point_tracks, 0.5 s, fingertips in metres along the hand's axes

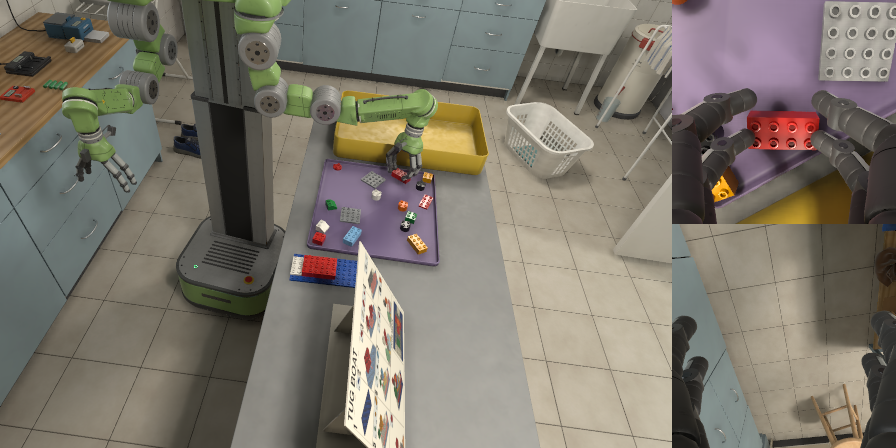R -681 -133 1364, -8 69 71, 97 23 -11, 126, tips 18 -74 147, 18 74 147, -18 74 147, -18 -74 147. L 224 -182 1601, -20 78 59, -76 -51 41, 40, tips 18 28 146, 18 -28 146, -18 -32 148, -18 31 148. Base. Camera 1044, 8 -70 -71
0: (94.1, 145.4, 1.279)
1: (83.6, 173.0, 1.372)
2: (128.5, 183.6, 1.356)
3 thumb: (0.018, -0.074, 0.147)
4 index: (0.018, 0.074, 0.147)
5 middle: (-0.018, 0.074, 0.147)
6 ring: (-0.018, -0.074, 0.147)
10: (409.3, 140.4, 1.530)
11: (392.1, 166.8, 1.614)
12: (406.2, 174.9, 1.589)
13 thumb: (0.018, 0.028, 0.146)
14 index: (0.018, -0.028, 0.146)
15 middle: (-0.018, -0.032, 0.148)
16 ring: (-0.018, 0.031, 0.148)
base: (0.000, 0.000, 0.000)

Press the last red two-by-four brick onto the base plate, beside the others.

0: (93.8, 145.5, 1.279)
1: (83.3, 173.1, 1.372)
2: (128.2, 183.7, 1.356)
10: (400.3, 151.1, 1.444)
11: (382.6, 177.0, 1.533)
12: (395.0, 187.2, 1.501)
15 middle: (-0.018, -0.020, 0.145)
16 ring: (-0.018, 0.018, 0.145)
